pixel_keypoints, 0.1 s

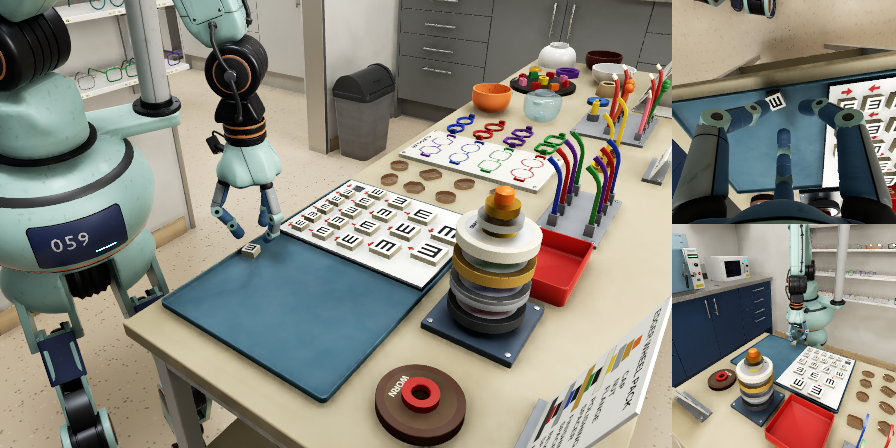R -126 5 819, 2 85 53, 97 -15 21, 38, tips 0 -27 146, 23 14 147, -23 13 147. Base. Camera 485, -2 -85 -52

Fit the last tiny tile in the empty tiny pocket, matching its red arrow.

R408414501397524495435511506t500500500i500500500m500500500 B500500500
